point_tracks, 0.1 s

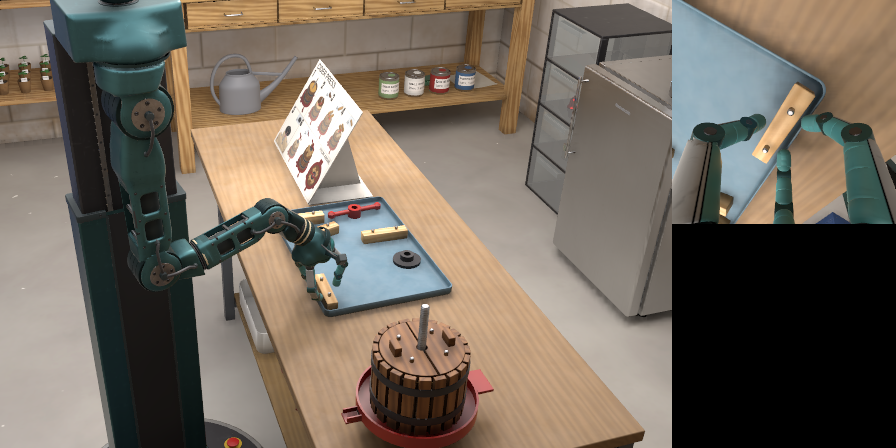R -33 142 1897, 17 79 59, -94 31 -14, 49, tips 0 -33 153, 28 16 151, -29 17 152. Base. Camera 1143, 2 -86 -52
0: (310.9, 244.6, 1.826)
1: (334.9, 280.0, 1.902)
2: (306.7, 289.5, 1.893)
3: (0.000, -0.033, 0.153)
4: (0.028, 0.016, 0.151)
5: (-0.029, 0.017, 0.152)
base: (0.000, 0.000, 0.000)

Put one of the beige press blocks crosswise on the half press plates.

0: (311.2, 249.3, 1.834)
1: (334.9, 284.2, 1.910)
2: (306.4, 293.7, 1.900)
4: (0.029, 0.017, 0.153)
5: (-0.029, 0.017, 0.153)
